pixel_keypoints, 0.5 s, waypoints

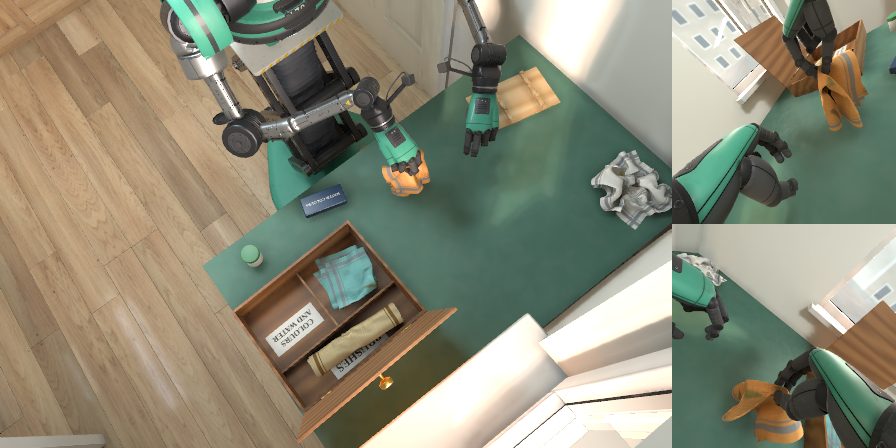R 175 -144 1362, 19 43 88, 57 69 -45, 0, tips 17 41 123, 23 57 125, 7 56 125, -10 43 56, -22 42 51. L 342 -202 1417, 9 56 82, 18 -82 55, 30, tips 14 -24 125, 24 -69 126, 6 -69 126, -10 -40 66, -22 -39 59. Base. Camera 2203, -12 -33 -93

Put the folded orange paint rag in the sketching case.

R564362480567403481572410481t500513495i499492497m499493497r500500500l501500501 L639328500t500500500i500500500m500500500r500500500l501500500 B500500500
